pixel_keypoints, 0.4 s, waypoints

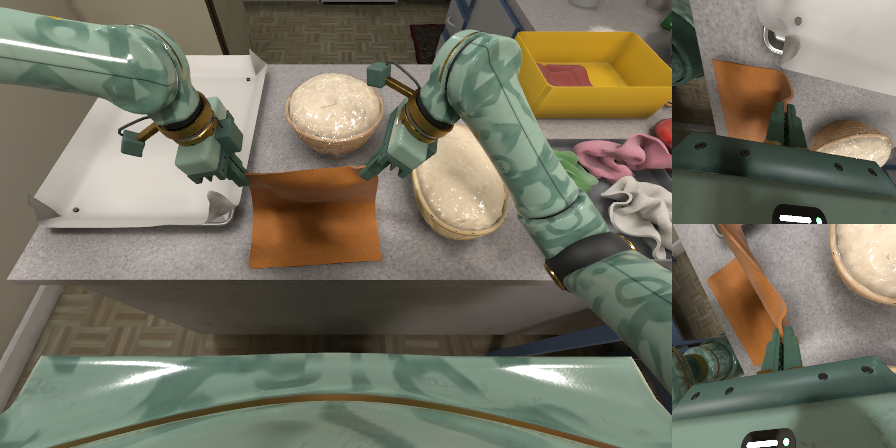R 55 -91 486, -48 37 80, 26 -80 53, 3. L -162 -80 486, 20 40 90, -4 -91 41, 3. Base. Head 0 60. Camera 497, 0 -50 -87

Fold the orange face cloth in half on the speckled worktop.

R587411476536464499538452490 L354412456403455472402470481 B500501500
